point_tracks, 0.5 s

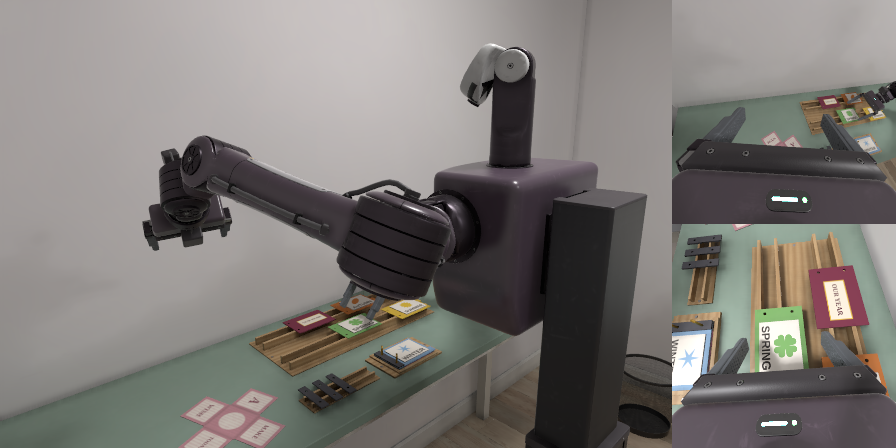R 61 247 1364, -48 85 -21, -63 -17 75, 105. L -266 23 856, -25 35 90, 93 -19 33, 110. Base. Camera 648, -3 -97 -25
0: (375.2, 272.1, 1.390)
1: (370.9, 315.2, 1.317)
2: (342.0, 301.8, 1.412)
10: (186.3, 210.7, 0.748)
11: (224.7, 228.5, 0.877)
12: (151.3, 242.9, 0.835)
base: (0.000, 0.000, 0.000)

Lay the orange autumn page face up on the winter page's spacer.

0: (361.2, 263.0, 1.481)
1: (356.0, 302.5, 1.407)
2: (329.9, 290.6, 1.502)
10: (186.2, 210.8, 0.748)
11: (224.6, 228.6, 0.878)
12: (151.2, 242.9, 0.835)
